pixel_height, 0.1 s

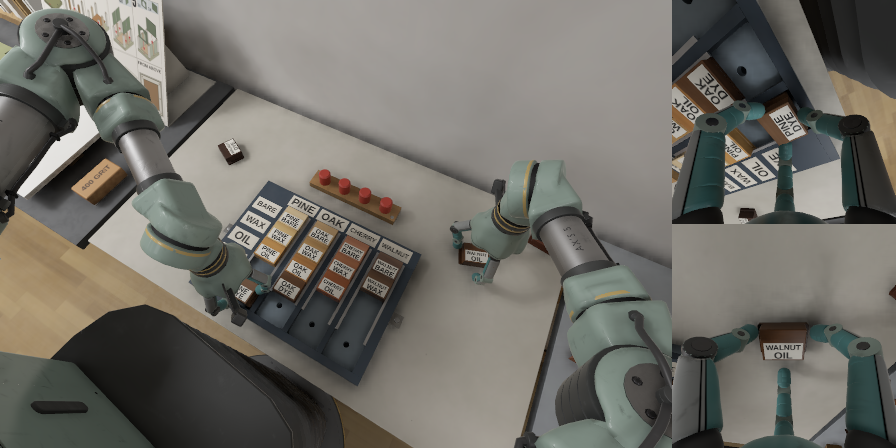R 269 634 260, 0 100 0, 77 0 -64, 67, tips 0 -42 147, 36 21 146, -36 21 146. L -188 615 191, 4 100 1, -51 3 -86, 47, tips 0 26 145, 30 -16 146, -30 -15 146. Base. Camera 655, -2 88 47, 100 2 0

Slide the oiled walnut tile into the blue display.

R476255021500500500499t500499500i500500500m500500500 L240287037500500501485t500495499i483505495m517504495 B500500500
